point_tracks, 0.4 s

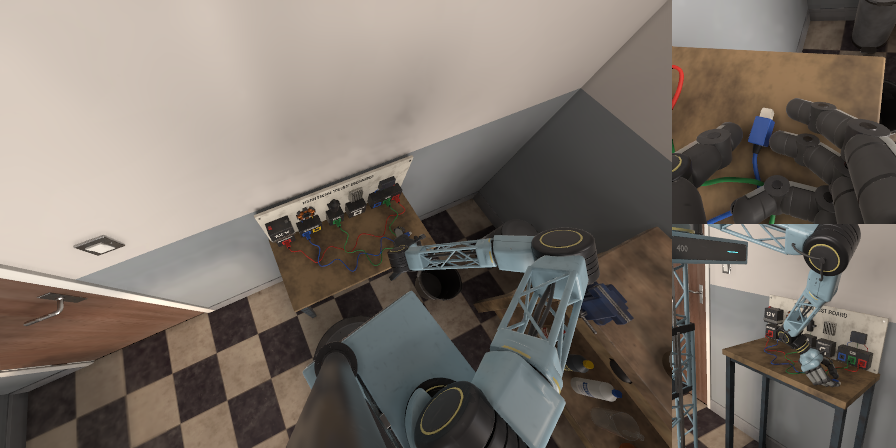R 350 75 1194, 38 -21 90, 58 81 -5, 27, tips 0 -54 176, 30 11 178, 0 -4 167, -30 -25 119. Base. Head 56 66. Camera 1133, 0 -41 -91
0: (404.5, 246.2, 1.086)
1: (404.9, 234.7, 1.195)
2: (410.8, 242.7, 1.192)
3: (0.000, -0.054, 0.176)
4: (0.030, 0.011, 0.178)
5: (0.000, -0.004, 0.167)
6: (-0.030, -0.025, 0.119)
base: (0.000, 0.000, 0.000)
head: (0.982, 1.153)

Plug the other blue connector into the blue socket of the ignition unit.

0: (404.6, 246.2, 1.086)
1: (405.4, 235.2, 1.195)
2: (410.4, 242.2, 1.193)
3: (0.000, -0.042, 0.176)
